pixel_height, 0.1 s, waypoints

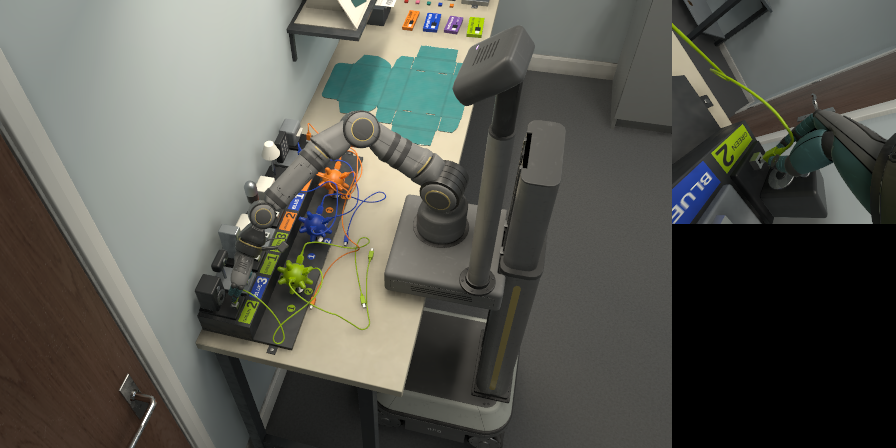R -340 1363 921, -37 92 -11, -22 -20 -96, 2, tips 13 28 105, 13 49 106, 6 37 55. Base. Camera 1491, -5 77 64, 100 7 0

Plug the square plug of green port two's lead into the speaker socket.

R235295127507502483498t501508498i501491497m500500500 B501499500
